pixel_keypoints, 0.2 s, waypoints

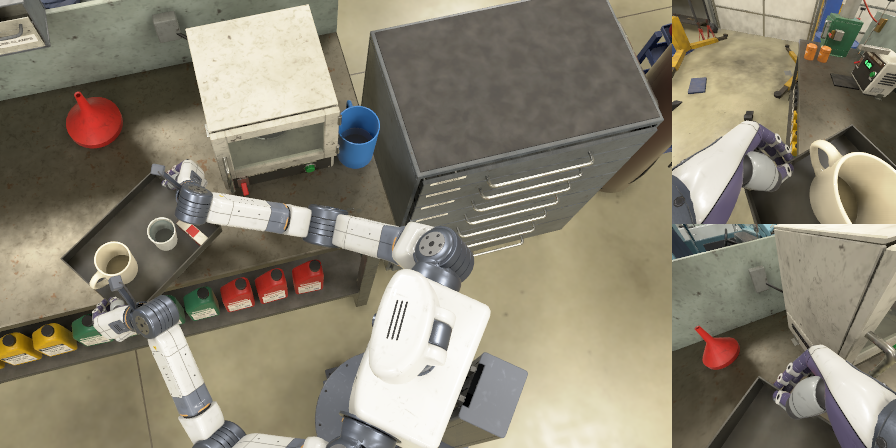R -404 -105 1724, -67 13 73, 40 -77 50, 0, tips 16 38 124, 21 52 126, 5 51 125, -12 48 122, -27 49 109. L -511 179 1620, -28 -32 91, 80 -60 3, 0, tips 16 -43 123, 23 -56 124, 5 -56 125, -12 -54 121, -27 -54 109. Base. Camera 1794, 3 -34 -94

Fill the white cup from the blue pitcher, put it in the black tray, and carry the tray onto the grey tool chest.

R359413479330434479334425480t504533483i497479490m500493496r501495498l500500500 L283655474285614475276626475t503471484i498515493m500511495r501506497l500500500 B500500500
